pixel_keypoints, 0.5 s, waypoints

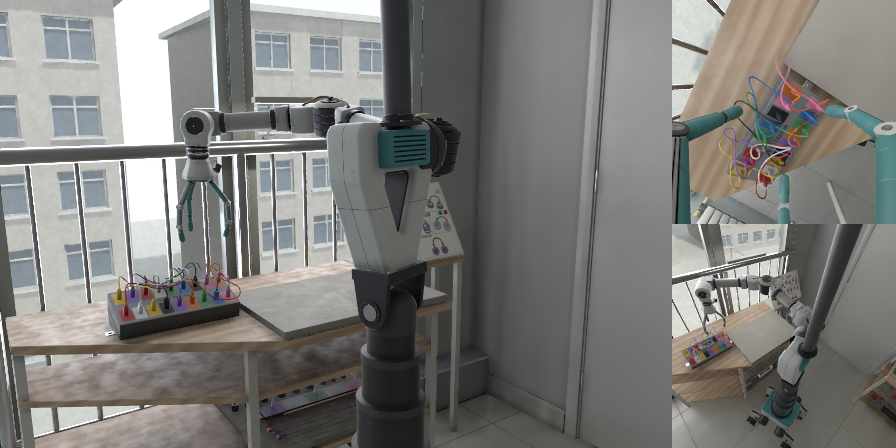R -373 24 1545, -3 98 21, 56 19 -80, 125, tips 0 -69 200, 60 34 200, -59 35 200. Base. Camera 533, -1 -98 -18

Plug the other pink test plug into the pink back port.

R363446501353503502374519498t500500500i500500500m499501500 B500500500
